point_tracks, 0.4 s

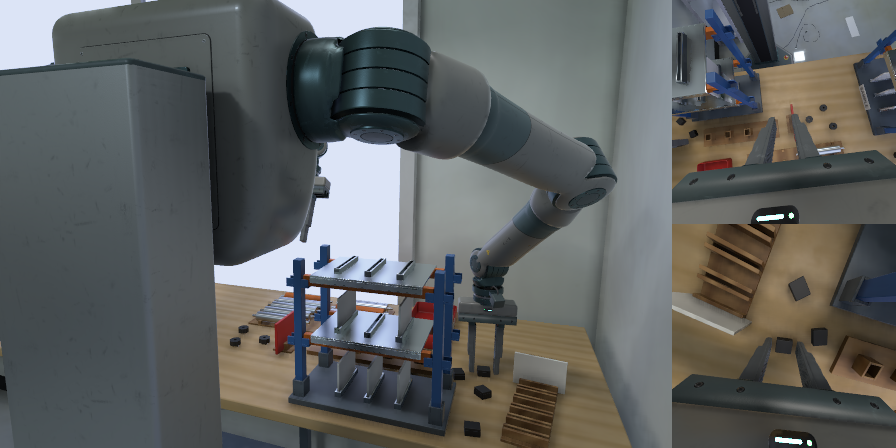R 356 344 1091, 0 99 16, -97 -3 22, 44. L -105 34 1206, -15 96 -24, -94 -6 35, 30. Base. Camera 1342, 0 -99 -17
0: (485.2, 318.3, 1.072)
1: (496.8, 367.1, 1.084)
2: (468.8, 364.4, 1.099)
10: (303.1, 193.4, 1.234)
11: (287.2, 235.3, 1.214)
12: (304.0, 236.6, 1.197)
base: (0.000, 0.000, 0.000)

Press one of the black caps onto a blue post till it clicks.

0: (485.4, 320.1, 1.072)
1: (488.2, 368.0, 1.089)
2: (477.6, 367.0, 1.094)
10: (303.0, 193.3, 1.234)
11: (287.0, 235.2, 1.214)
12: (303.9, 236.5, 1.196)
base: (0.000, 0.000, 0.001)
